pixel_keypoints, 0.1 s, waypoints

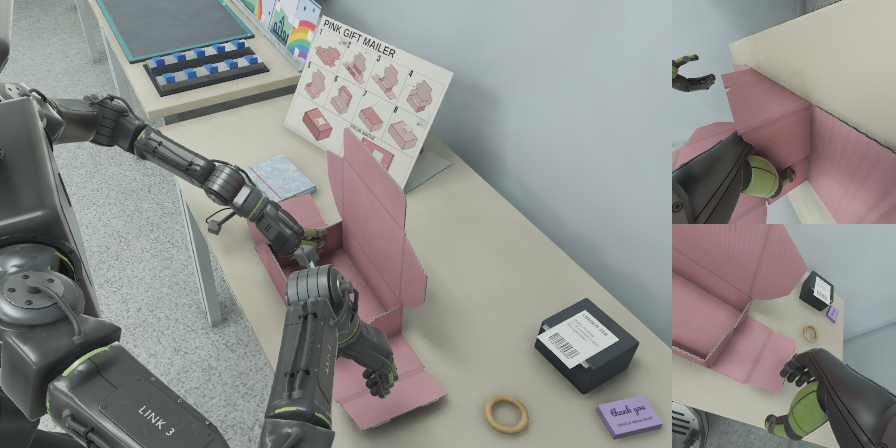R 18 230 955, -26 77 58, 92 2 38, 57, tips 15 11 125, 21 83 125, 4 82 126, -13 82 122, -27 85 109. L -41 43 1298, 76 14 64, -33 -76 56, 0, tips 18 -40 124, 25 -54 127, 5 -51 124, -12 -49 120, -28 -49 109. Base. Camera 1733, -1 -75 -66

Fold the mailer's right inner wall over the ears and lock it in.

R568746502507769529545806506t500499500i501500500m500500500r500500500l499500500 L431522508477525508481539506t502472487i494520491m500505498r500500500l500499500 B500500500
